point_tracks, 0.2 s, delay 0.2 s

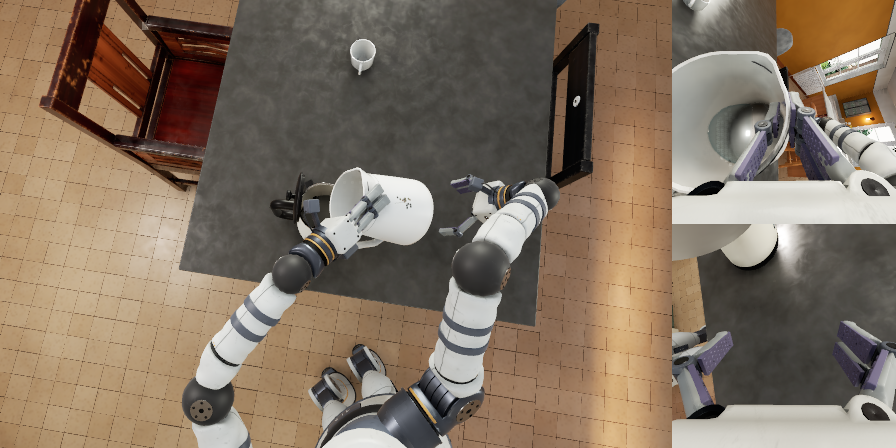R 280 -36 995, -57 10 81, 38 -85 37, 120. L 79 -52 796, 67 -60 42, 50 -4 -86, 9. Camera 1878, 0 -18 -98
0: (490.7, 201.6, 0.898)
1: (439.9, 232.5, 0.970)
2: (455.3, 185.4, 1.021)
10: (333.7, 234.3, 0.745)
11: (378.9, 196.3, 0.783)
12: (370.2, 197.8, 0.809)

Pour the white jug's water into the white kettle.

0: (490.8, 201.9, 0.897)
1: (439.9, 232.7, 0.969)
2: (455.3, 185.5, 1.020)
10: (312.2, 235.2, 0.762)
11: (359.0, 195.6, 0.783)
12: (355.6, 196.9, 0.802)
